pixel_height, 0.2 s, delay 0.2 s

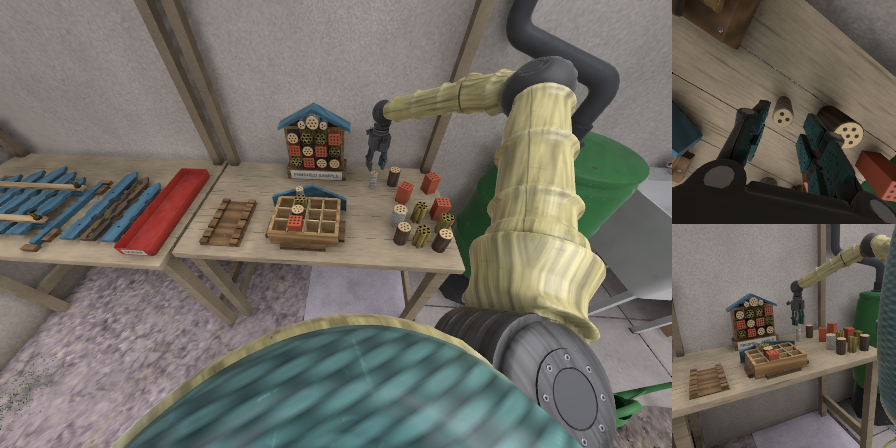R 180 602 872, -1 100 -1, 98 1 21, 46. Head -26 49. Camera 736, 0 76 65, 100 0 0

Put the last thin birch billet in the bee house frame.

R374164129501500499500 E500500
